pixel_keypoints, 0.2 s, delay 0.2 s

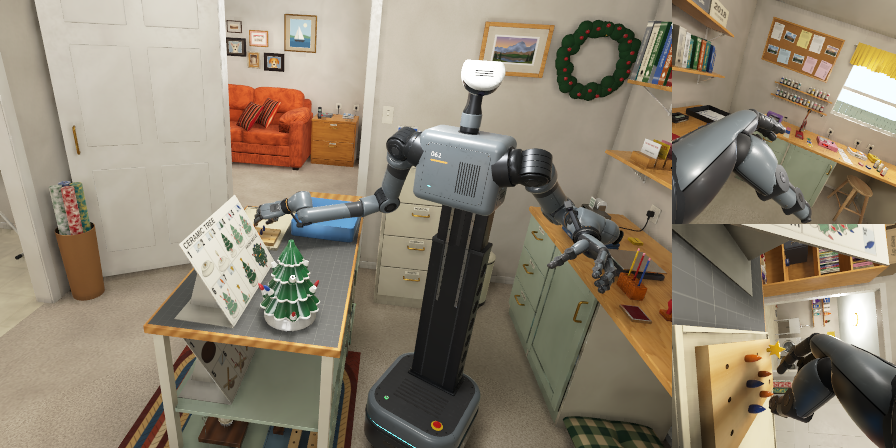R -313 -8 1814, -47 38 80, -87 -5 -49, 20, tips 17 21 123, 26 71 125, 6 44 75, -13 40 67. L 579 114 1037, -77 58 -27, -44 -18 88, 96, tips 17 13 122, 29 -106 123, 6 -107 125, -18 -107 121. Base. Camera 836, 5 -91 -41

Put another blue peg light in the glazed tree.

R435487505428503503422502506t500505500i499490499m500500500r500500500 L765525500 B500500500
